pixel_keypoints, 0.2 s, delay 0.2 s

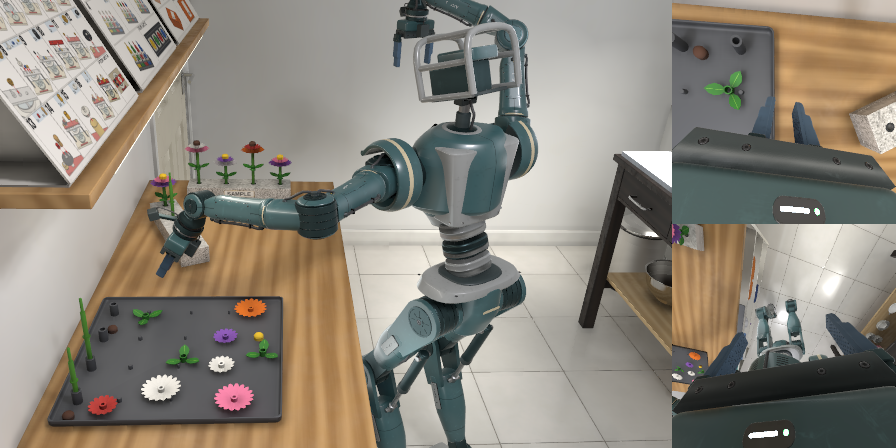R 232 -495 1939, -4 89 45, 83 -22 51, 110. L -419 108 1556, -52 73 44, 13 -44 89, 26. Base. Camera 899, 4 -89 -45

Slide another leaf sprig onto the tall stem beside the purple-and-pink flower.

R579195500 L341542454324594452319607455 B500500500
